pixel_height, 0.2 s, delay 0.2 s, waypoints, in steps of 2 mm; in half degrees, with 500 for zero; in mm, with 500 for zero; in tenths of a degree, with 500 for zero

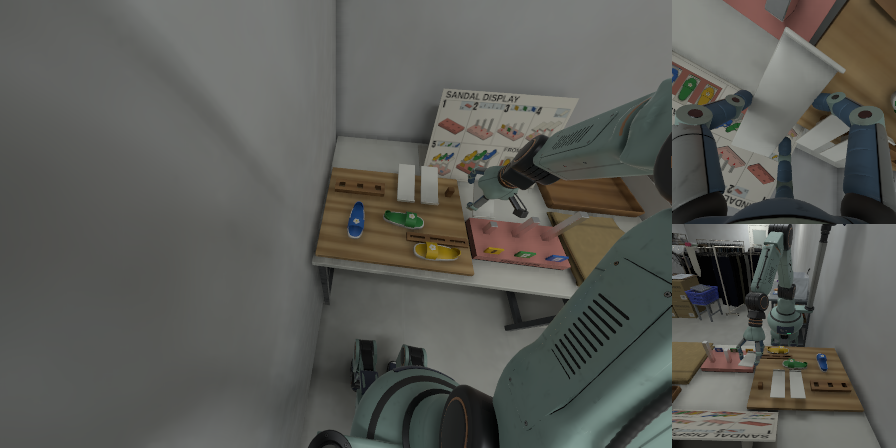R 437 532 434, 15 90 41, -98 9 16, 74, tips 0 -47 146, 36 23 146, -37 23 146. Base. Camera 1465, 0 85 52, 100 0 0

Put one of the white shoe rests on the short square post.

R490201466497499503485t500505500i498497500m502496500 B499500500
